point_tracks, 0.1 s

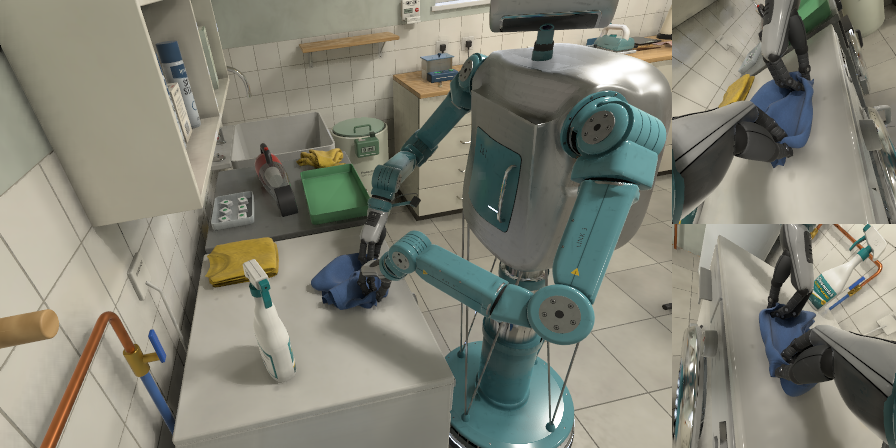R 107 97 1113, 10 85 52, -58 48 -66, 0, tips 15 52 123, 21 68 125, 4 66 126. L 106 177 991, 10 84 54, 70 33 -63, 1, tips 12 -48 124, 18 -62 126, 5 -65 124. Base. Camera 1555, -10 -84 -53
0: (372.0, 221.2, 1.050)
1: (376.0, 256.4, 1.119)
2: (372.3, 260.3, 1.106)
3: (0.015, 0.052, 0.123)
4: (0.021, 0.068, 0.125)
5: (0.004, 0.066, 0.126)
10: (376.1, 256.7, 0.926)
11: (381.5, 297.5, 0.984)
12: (375.0, 293.7, 0.997)
13: (0.012, -0.048, 0.124)
14: (0.018, -0.062, 0.126)
15: (0.005, -0.065, 0.124)
base: (0.000, 0.000, 0.000)

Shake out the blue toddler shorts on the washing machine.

0: (369.9, 218.8, 1.046)
1: (374.5, 253.7, 1.117)
2: (370.8, 257.7, 1.103)
3: (0.019, 0.077, 0.109)
4: (0.020, 0.049, 0.119)
5: (0.004, 0.053, 0.121)
10: (375.9, 254.8, 0.919)
11: (381.6, 296.1, 0.977)
12: (375.3, 292.5, 0.989)
13: (0.019, -0.077, 0.108)
14: (0.020, -0.038, 0.116)
15: (0.005, -0.056, 0.121)
